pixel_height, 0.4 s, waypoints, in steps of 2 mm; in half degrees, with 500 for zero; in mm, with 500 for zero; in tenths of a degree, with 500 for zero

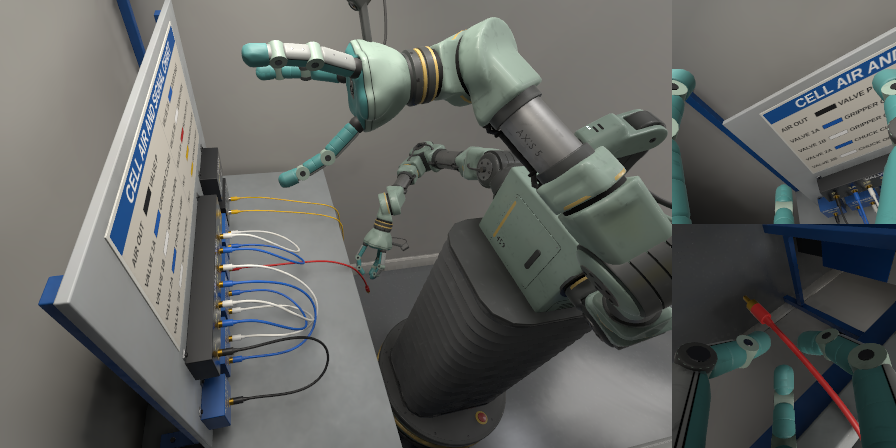R 186 942 648, -20 77 -61, -55 -60 -58, 27, tips 0 -21 147, 18 11 147, -18 10 147. L -54 197 348, -96 17 -21, -21 0 98, 142, tips 0 82 147, 71 -41 147, -71 -41 147. Base. Camera 1732, 6 74 67, 100 -8 0

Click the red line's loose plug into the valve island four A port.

R367280379497501501500i500500500m500500500 L272105768500500500500
